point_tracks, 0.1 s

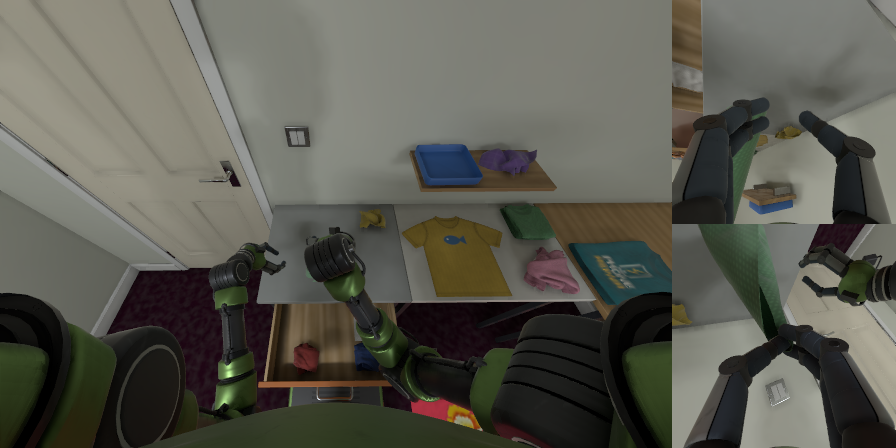R -55 52 644, -47 0 88, -87 13 -47, 0, tips 0 -1 144, 12 3 146, -12 4 146. L -212 127 815, 45 21 87, -46 -78 43, 32, tips 0 25 145, 12 -24 147, -12 -24 147. Base. Head 0 55. Camera 1693, 0 -57 -82
0: (335.8, 245.0, 0.539)
1: (319.1, 240.7, 0.649)
2: (312.7, 241.8, 0.640)
3: (0.000, -0.001, 0.144)
4: (0.012, 0.003, 0.146)
5: (-0.012, 0.004, 0.146)
10: (251.3, 255.1, 0.711)
11: (274.4, 251.9, 0.827)
12: (279.4, 264.0, 0.804)
13: (0.000, 0.025, 0.145)
14: (0.012, -0.024, 0.147)
15: (-0.012, -0.024, 0.147)
base: (0.000, 0.000, 0.000)
head: (-0.001, 0.959)

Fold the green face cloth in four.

0: (335.8, 245.1, 0.539)
1: (319.1, 240.7, 0.649)
2: (312.7, 241.8, 0.640)
3: (0.000, 0.025, 0.125)
4: (0.012, -0.019, 0.133)
5: (-0.012, -0.018, 0.133)
10: (251.2, 255.1, 0.711)
11: (274.3, 251.9, 0.826)
12: (279.4, 264.0, 0.804)
15: (-0.012, -0.023, 0.147)
